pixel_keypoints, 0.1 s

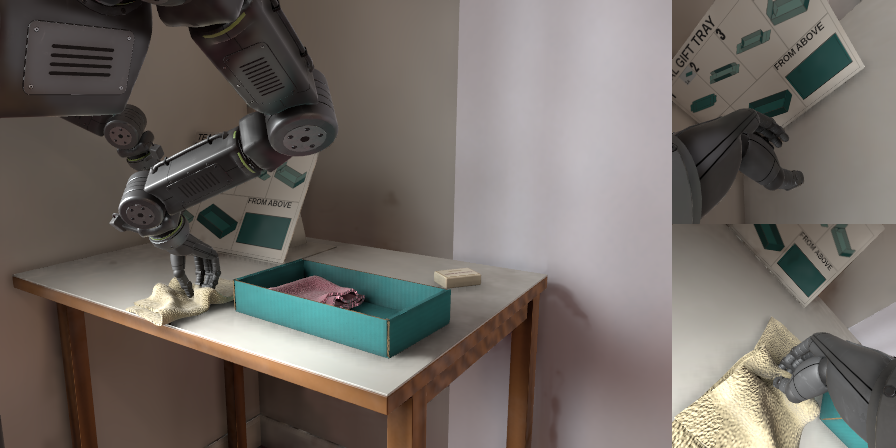R -248 117 1048, 1 98 20, 54 -18 82, 4, tips 13 35 102, 17 53 105, 4 51 105, -11 48 103, -23 47 92. L -353 -23 1270, -3 99 13, -51 10 -86, 43, tips 12 -12 105, 18 -67 105, 3 -68 105, -11 -68 102, -24 -69 92. Base. Camera 1082, -1 -98 -20

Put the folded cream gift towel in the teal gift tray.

R353488498353591500361587496t506536474i500473487m500487494r501498499l500500500 L332397500320484498344481502t500500500i500500500m500500500r500500500l500500500 B500500500
